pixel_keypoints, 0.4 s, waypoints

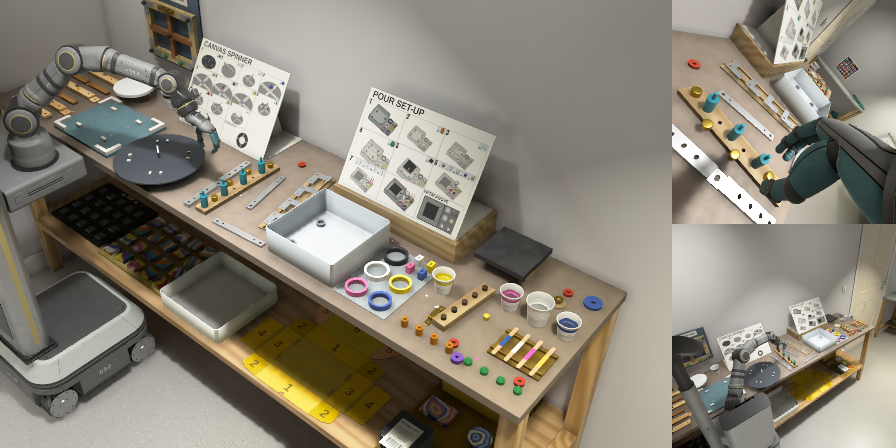R -385 -232 2348, 0 79 61, 81 36 -47, 35, tips 13 16 105, 20 63 105, 5 63 105. Base. Camera 2248, -1 -79 -61

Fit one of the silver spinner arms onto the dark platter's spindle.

R372376526368420526383430525t500500500i500500500m500500500
